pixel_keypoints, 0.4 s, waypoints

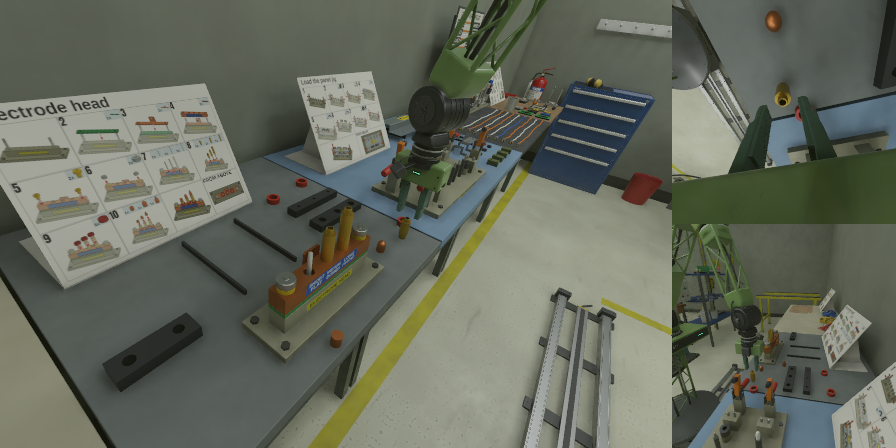R 172 -24 760, -12 83 55, -78 -42 46, 36. Base. Camera 446, 12 -83 -55

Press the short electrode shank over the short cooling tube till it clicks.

R580442532577515529557500528
